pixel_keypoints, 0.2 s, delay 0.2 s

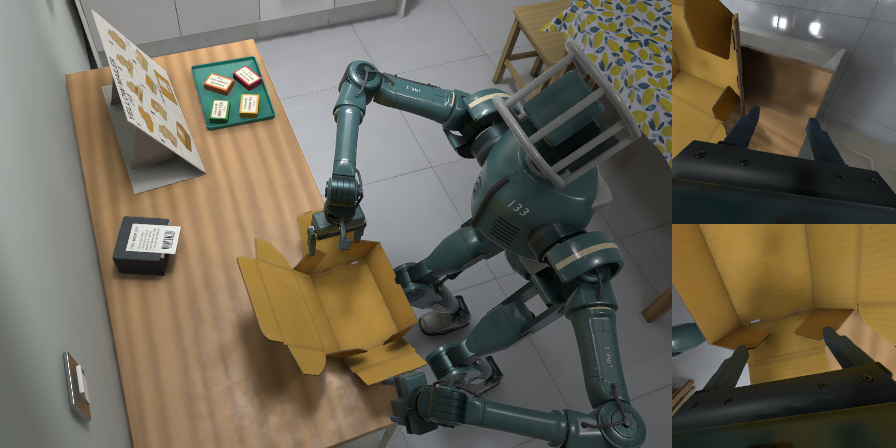R -3 47 1440, -8 56 83, -93 25 -26, 104. L 118 366 1264, -38 21 90, 23 96 -12, 65. Base. Camera 2120, 6 -55 -83

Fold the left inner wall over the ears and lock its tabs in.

R504492503519526501480543505 L584765500 B500500500
